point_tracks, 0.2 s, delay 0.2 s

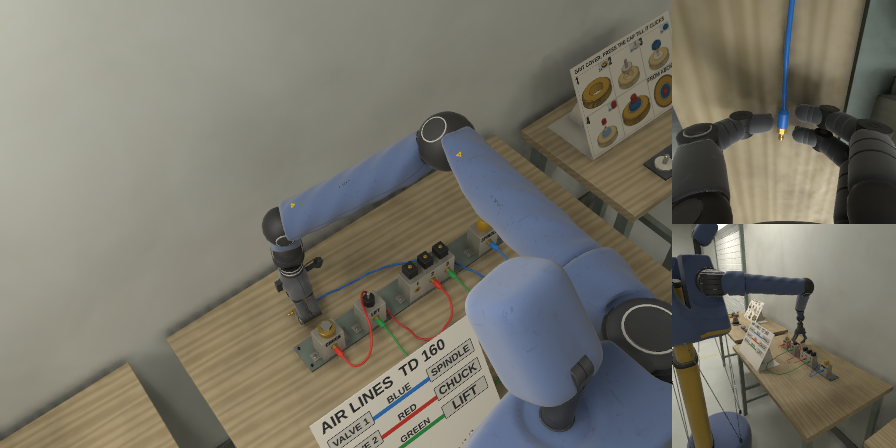R -94 219 1953, 8 62 78, 51 65 -57, 22, tips 0 -23 159, 15 22 160, -15 22 160. Base. Camera 1675, -9 -62 -78
0: (293.6, 280.9, 1.859)
1: (295.5, 300.5, 1.965)
2: (303.3, 312.0, 1.941)
3: (0.000, -0.023, 0.159)
4: (0.015, 0.022, 0.160)
5: (-0.015, 0.022, 0.160)
base: (0.000, 0.000, 0.000)

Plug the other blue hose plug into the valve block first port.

0: (294.0, 283.3, 1.868)
1: (295.9, 302.7, 1.974)
2: (303.6, 314.1, 1.950)
5: (-0.015, 0.021, 0.160)
